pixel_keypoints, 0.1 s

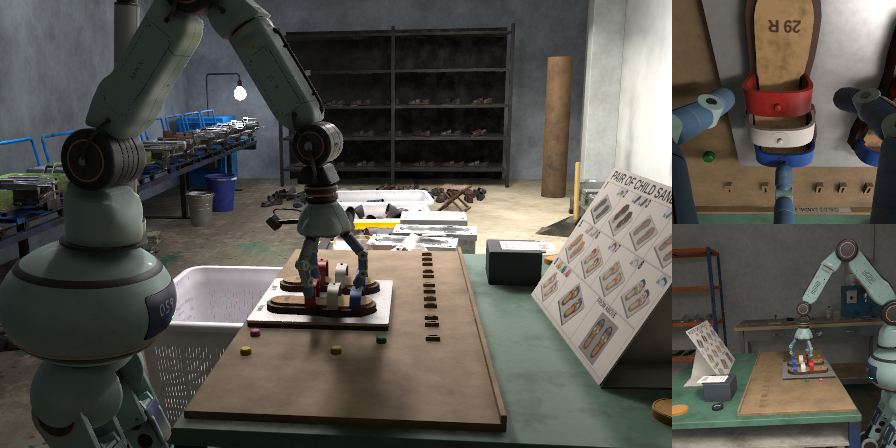R -16 105 1238, 6 98 20, 59 -20 78, 93, tips 0 -54 147, 47 27 147, -47 27 144. Base. Camera 1299, -1 -98 -21

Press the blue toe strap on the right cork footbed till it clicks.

R489485499473592504505573495t500512499i490494499m502499502 B500500500
